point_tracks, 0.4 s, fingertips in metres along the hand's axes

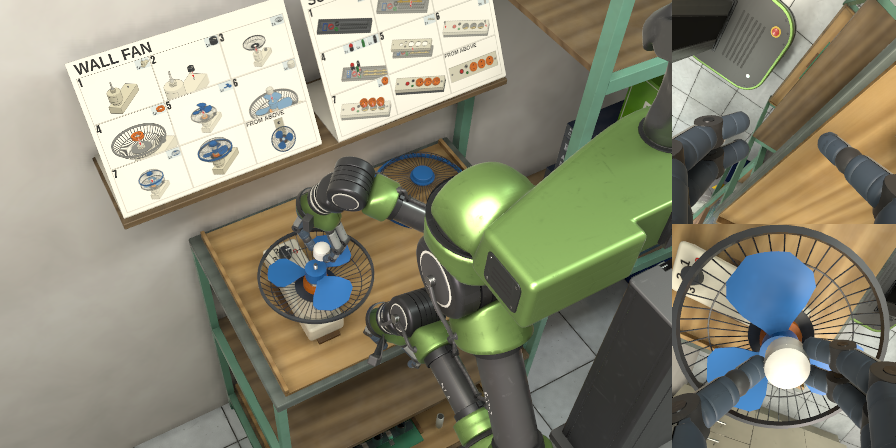R -31 49 1592, 2 64 76, 87 37 -33, 24, tips 0 -20 145, 12 22 146, -12 20 146. L 121 246 1560, 20 54 82, -85 -32 42, 51, tips 0 35 146, 12 -34 147, -12 -34 146. Base. Camera 2354, -1 -64 -77
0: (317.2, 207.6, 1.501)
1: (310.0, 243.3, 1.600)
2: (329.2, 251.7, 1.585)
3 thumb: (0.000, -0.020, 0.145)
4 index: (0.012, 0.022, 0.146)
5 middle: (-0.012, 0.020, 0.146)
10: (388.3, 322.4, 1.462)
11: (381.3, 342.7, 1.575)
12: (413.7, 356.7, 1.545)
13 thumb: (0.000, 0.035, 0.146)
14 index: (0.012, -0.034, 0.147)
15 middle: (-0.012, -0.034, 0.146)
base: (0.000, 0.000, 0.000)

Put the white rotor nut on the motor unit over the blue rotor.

0: (310.6, 213.7, 1.503)
1: (306.3, 250.3, 1.599)
2: (319.3, 255.7, 1.590)
3 thumb: (0.000, -0.011, 0.142)
4 index: (0.012, 0.014, 0.144)
5 middle: (-0.012, 0.012, 0.143)
10: (388.5, 322.3, 1.462)
11: (381.4, 342.5, 1.575)
12: (413.9, 356.7, 1.545)
